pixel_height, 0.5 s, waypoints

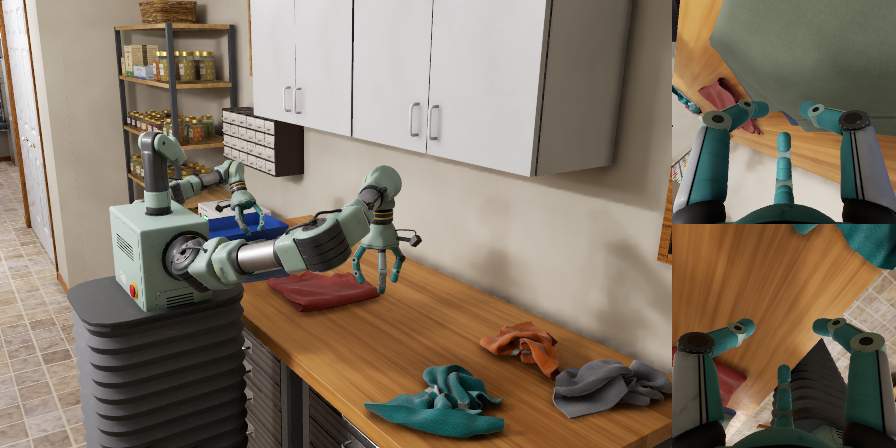R 107 554 1427, 0 100 0, -84 0 -55, 74, tips 0 -45 146, 39 22 146, -39 22 147. L -303 656 2195, 32 81 -49, -45 58 67, 41, tips 0 29 147, 25 -14 146, -25 -14 147. Base. Camera 765, 0 28 96, 100 -1 0

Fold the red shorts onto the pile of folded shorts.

R378281210500500500501t500500500i500500500m500500500 L251229109500500500501t500500500i500500500m500499499 B500556501
